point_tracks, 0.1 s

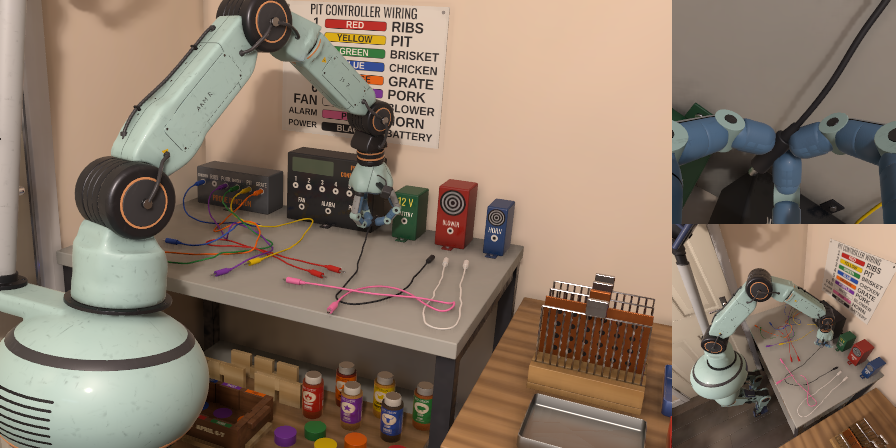R 79 1 1592, 3 90 44, -98 -6 20, 8, tips 0 -15 132, 10 7 131, -7 6 131. Base. Camera 529, 4 -95 -30
0: (370.0, 173.5, 1.539)
1: (377.0, 224.0, 1.589)
2: (364.4, 223.2, 1.595)
3: (0.000, -0.015, 0.132)
4: (0.010, 0.007, 0.131)
5: (-0.007, 0.006, 0.131)
base: (0.000, 0.000, 0.000)

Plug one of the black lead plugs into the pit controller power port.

0: (356.3, 176.3, 1.563)
1: (359.6, 221.7, 1.631)
2: (350.8, 221.2, 1.632)
3: (0.000, -0.004, 0.125)
4: (0.003, -0.002, 0.124)
5: (-0.002, -0.005, 0.124)
